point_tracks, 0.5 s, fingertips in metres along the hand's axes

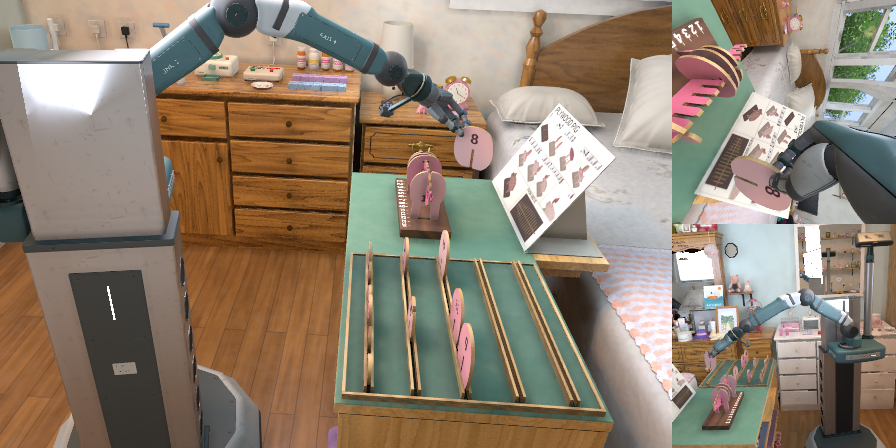R 301 -225 1304, 62 78 1, 53 -42 74, 1, tips 15 37 124, 21 54 125, 3 53 125. Base. Camera 706, 3 -87 -49
0: (429.2, 90.3, 1.304)
1: (458.6, 130.8, 1.297)
2: (461.7, 128.2, 1.312)
3 thumb: (0.015, 0.037, 0.124)
4 index: (0.021, 0.054, 0.125)
5 middle: (0.003, 0.053, 0.125)
base: (0.000, 0.000, 0.000)

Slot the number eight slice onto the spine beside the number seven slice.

0: (429.3, 90.4, 1.304)
1: (458.8, 130.8, 1.297)
2: (461.7, 128.4, 1.312)
3 thumb: (0.015, 0.051, 0.120)
4 index: (0.020, 0.045, 0.121)
5 middle: (0.004, 0.046, 0.121)
base: (-0.141, -0.018, 0.254)
